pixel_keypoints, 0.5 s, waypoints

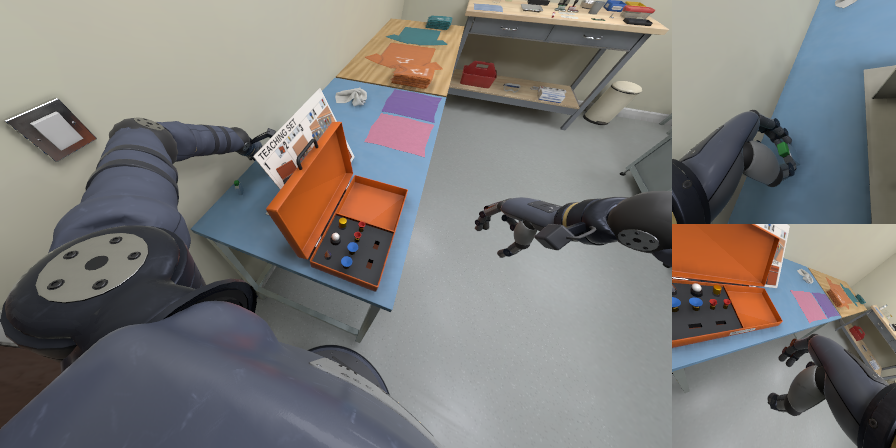R 335 31 477, -1 58 82, -22 -79 56, 52, tips 15 13 124, 24 81 125, 6 80 126, -10 40 66, -22 39 59. L -284 -242 907, 17 53 83, 27 79 -55, 25, tips 15 -27 124, 24 -67 125, 6 -67 125, -10 -42 57, -22 -41 52. Base. Head 32 54. Camera 637, 0 -58 -81

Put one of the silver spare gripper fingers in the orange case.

R696464500665540504646502496t500500500i500500500m500500500r500500500l501500499 L414369490429411495429403486t501491498i499507498m500506498r499500499l501500500 B500500501 E499500
